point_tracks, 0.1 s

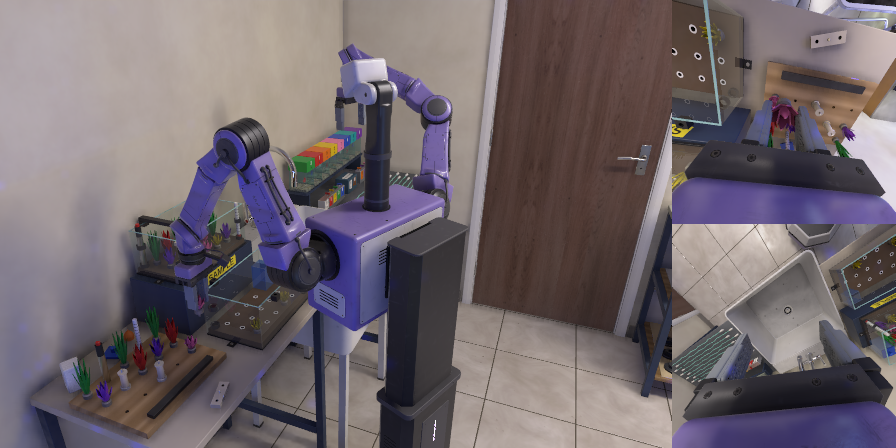R 52 -337 1692, 1 91 41, -72 29 -63, 94. L -367 204 1340, 0 92 40, -39 37 -84, 34. Base. Camera 929, -1 -91 -41
0: (350.4, 86.2, 1.643)
1: (361.9, 119.9, 1.728)
2: (338.3, 125.7, 1.656)
10: (192.2, 259.9, 1.292)
11: (190.7, 304.9, 1.317)
12: (203.4, 294.9, 1.363)
base: (0.000, 0.000, 0.000)

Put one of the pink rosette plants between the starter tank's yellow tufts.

0: (350.4, 86.2, 1.643)
1: (361.9, 119.9, 1.728)
2: (338.2, 125.6, 1.656)
10: (214.0, 247.2, 1.340)
11: (213.0, 290.4, 1.368)
12: (223.7, 281.8, 1.410)
